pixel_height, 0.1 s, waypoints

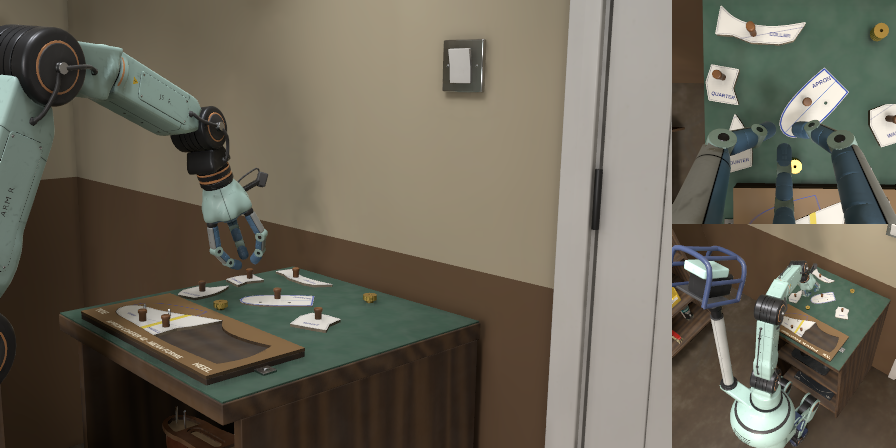R -165 333 1421, 27 93 24, 23 18 -96, 21, tips 0 -19 146, 16 10 147, -16 9 146. Base. Camera 414, 0 19 98, 100 0 0

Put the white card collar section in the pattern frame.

R283247072501495499499t500500500i500500500m501500500 B500500500
